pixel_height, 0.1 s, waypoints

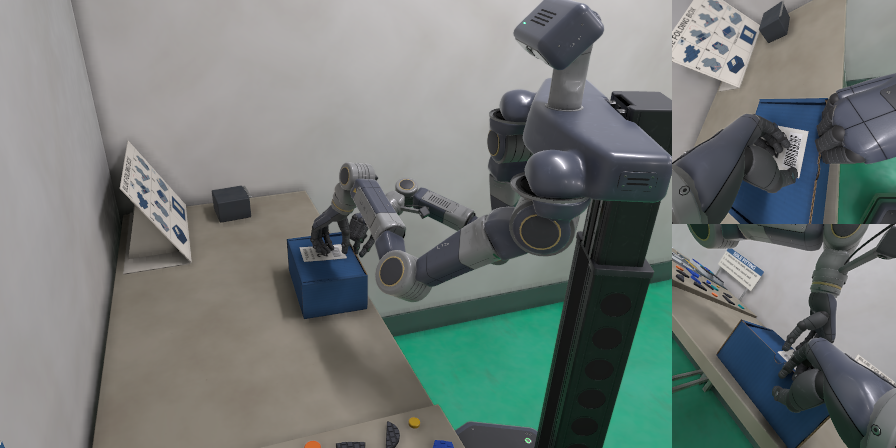R 48 752 1296, -42 81 -41, -58 -59 -56, 5, tips 15 32 124, 16 60 125, 7 44 74, -10 40 66, -21 39 59. L -13 718 1256, 15 98 -10, 81 -18 -55, 31, tips 15 -24 125, 22 -69 125, 4 -70 125, -12 -70 122, -27 -73 109. Base. Camera 816, -1 46 89, 100 2 0

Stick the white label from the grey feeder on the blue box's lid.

R358250064500501500503t499500500i499507501m500500500r500500500l500500499 L344247096500498499501t500500500i500499500m499499500l500500500 B500500500
